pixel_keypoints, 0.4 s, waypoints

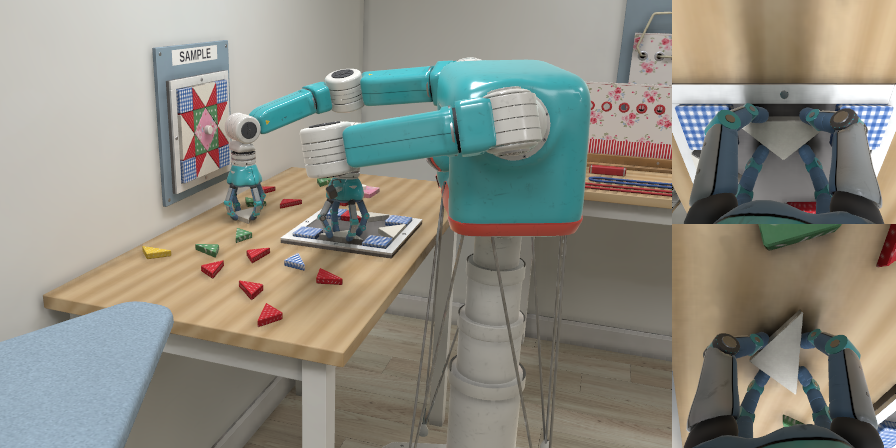R -225 -27 1776, 0 95 31, 68 23 -70, 45, tips 0 -30 123, 29 0 122, 0 28 122, -31 0 123. L 16 19 1597, -5 97 22, -91 5 -41, 53, tips 0 31 122, 31 0 122, 0 -35 123, -34 0 123. Base. Camera 535, 1 -95 -31

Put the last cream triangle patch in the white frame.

R408412500404479497415486503t500524488i470500484m500470485r534500482 L507434493486514489520513491t500506501i507500501m500497500r496500500 B500500500
